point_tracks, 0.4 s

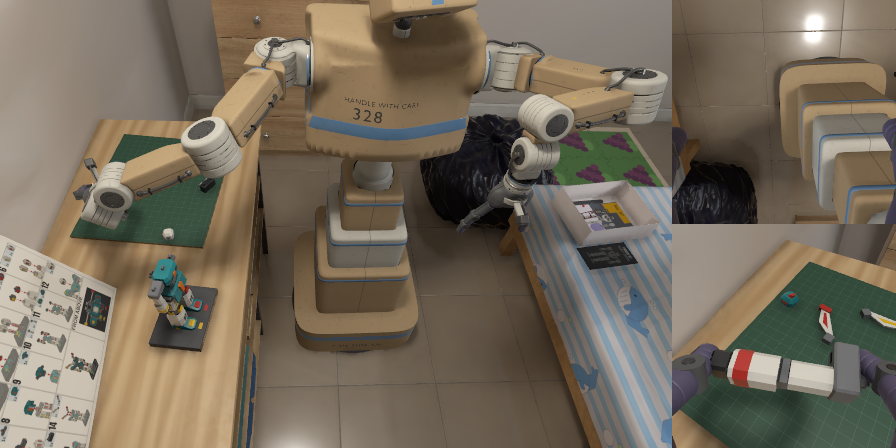R -567 -103 1076, -42 -31 85, 89 -33 32, 86, tips 0 -50 146, 0 52 146. L 367 8 1022, -6 61 79, -100 1 -9, 126, tips 0 75 146, 0 -74 147. Base. Camera 1784, 7 -61 -79
0: (104.6, 193.9, 0.974)
1: (83.0, 187.9, 1.059)
2: (128.1, 175.3, 1.093)
3: (0.000, -0.050, 0.146)
4: (0.000, 0.052, 0.146)
10: (510.8, 192.5, 0.927)
11: (461.1, 226.8, 1.015)
12: (521.0, 226.1, 1.028)
13: (0.000, 0.075, 0.146)
14: (0.000, -0.074, 0.147)
base: (0.000, 0.000, 0.000)

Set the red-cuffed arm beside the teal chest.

0: (106.0, 194.7, 0.970)
1: (87.3, 187.5, 1.057)
2: (126.2, 176.7, 1.087)
3: (0.000, 0.001, 0.131)
4: (0.000, -0.020, 0.115)
10: (513.2, 194.7, 0.927)
11: (463.1, 228.6, 1.015)
12: (522.9, 228.0, 1.028)
base: (0.045, 0.057, -0.002)
